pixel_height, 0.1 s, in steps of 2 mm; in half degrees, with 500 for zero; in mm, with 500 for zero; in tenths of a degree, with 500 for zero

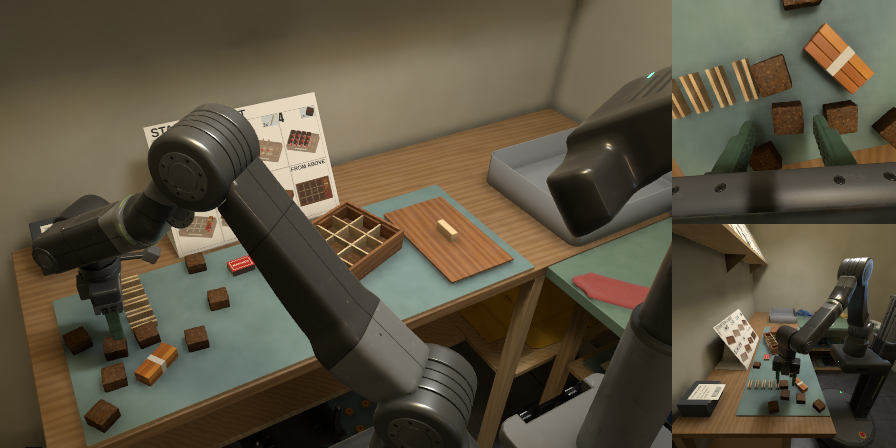R -384 816 775, 1 100 0, 33 0 -94, 58. Base. Camera 1741, 1 60 80, 100 -2 0

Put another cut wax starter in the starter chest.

R107324461500501501500
